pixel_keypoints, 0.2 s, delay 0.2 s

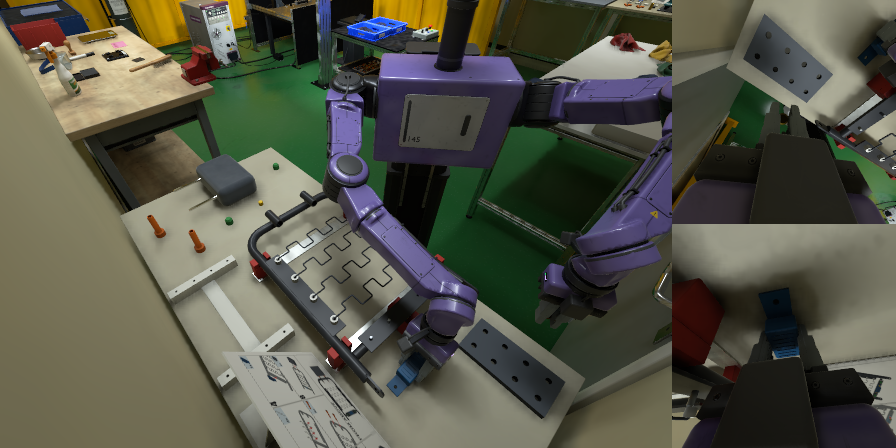R 172 317 698, -21 81 55, 66 54 -53, 37. L 407 178 603, 2 69 72, -92 -28 29, 15. Base. Camera 750, -2 -69 -73

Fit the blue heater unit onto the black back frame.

R598654478569692477586717484 L743585500703634497715640504 B500500500
